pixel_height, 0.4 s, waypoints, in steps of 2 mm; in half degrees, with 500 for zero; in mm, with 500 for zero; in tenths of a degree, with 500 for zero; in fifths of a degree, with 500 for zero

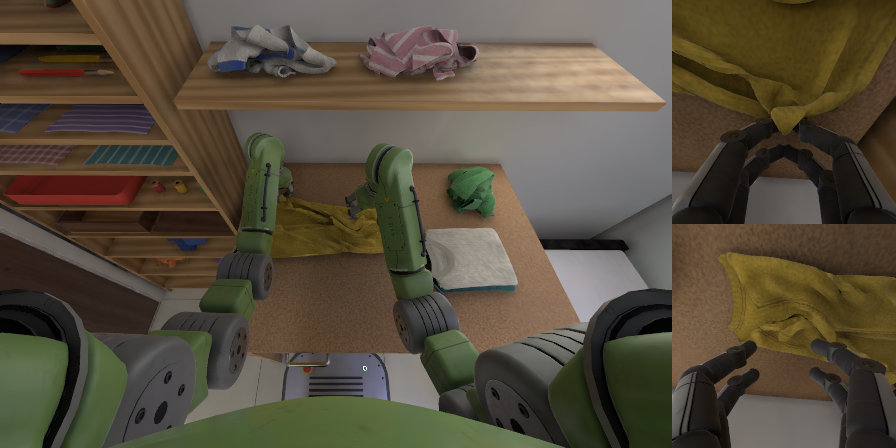R 91 581 425, -5 96 29, -98 0 -19, 60, tips 18 -38 146, 18 38 147, -18 38 146, -18 -38 146. L -188 654 553, -5 96 29, -99 -1 -12, 0, tips 18 11 147, 18 -3 145, -18 -4 145, -18 5 144. Base. Head 0 57. Camera 1500, 0 84 54, 100 0 0

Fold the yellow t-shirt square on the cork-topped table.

R366208459500500500501t500500500m500500500r500500500 L281190424500500500500t499472484i500530478m500532479r500469480 B500500500
